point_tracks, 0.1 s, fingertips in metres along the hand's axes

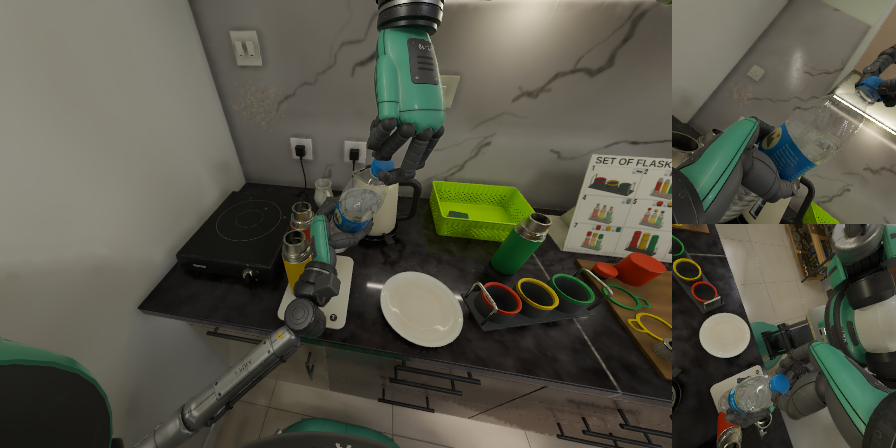R 68 -87 312, -26 47 84, 34 86 -37, 22, tips 16 28 124, 24 66 125, 6 66 125, -10 43 56, -22 42 50. L 44 -25 457, 76 -44 47, 59 78 -22, 56, tips 14 -14 124, 20 -91 128, 3 -78 126, -12 -84 122, -28 -86 109. Base. Head 10 40. Camera 552, -1 -74 -67
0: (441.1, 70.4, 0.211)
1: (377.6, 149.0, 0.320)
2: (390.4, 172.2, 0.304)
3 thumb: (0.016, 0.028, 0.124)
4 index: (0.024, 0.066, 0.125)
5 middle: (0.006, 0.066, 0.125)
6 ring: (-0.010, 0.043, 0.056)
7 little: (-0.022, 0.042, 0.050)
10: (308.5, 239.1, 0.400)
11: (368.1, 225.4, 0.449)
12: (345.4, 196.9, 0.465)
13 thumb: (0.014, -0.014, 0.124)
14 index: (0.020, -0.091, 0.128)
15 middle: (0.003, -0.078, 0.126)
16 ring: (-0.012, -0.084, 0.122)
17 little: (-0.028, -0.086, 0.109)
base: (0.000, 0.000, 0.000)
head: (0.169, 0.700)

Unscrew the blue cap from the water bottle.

0: (441.9, 69.9, 0.210)
1: (380.3, 152.7, 0.316)
2: (388.7, 167.8, 0.306)
3 thumb: (0.016, 0.045, 0.119)
4 index: (0.023, 0.057, 0.122)
5 middle: (0.006, 0.057, 0.122)
6 ring: (-0.011, 0.044, 0.055)
7 little: (-0.021, 0.041, 0.051)
10: (308.5, 238.4, 0.398)
11: (365.8, 222.1, 0.449)
12: (347.8, 199.3, 0.462)
13 thumb: (0.017, -0.048, 0.117)
14 index: (0.021, -0.082, 0.129)
15 middle: (0.004, -0.064, 0.123)
16 ring: (-0.012, -0.083, 0.122)
